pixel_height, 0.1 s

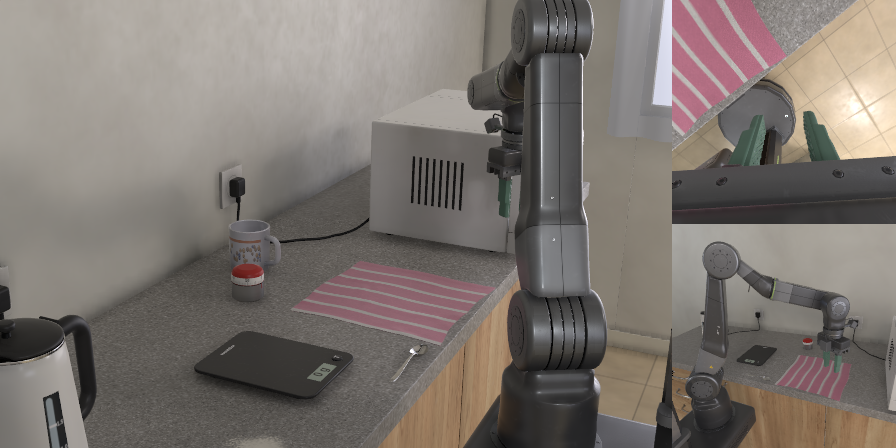R 346 547 1750, 0 100 0, 85 0 52, 39. Camera 730, 0 32 95, 100 -1 0

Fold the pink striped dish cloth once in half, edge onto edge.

R501226140500514500497
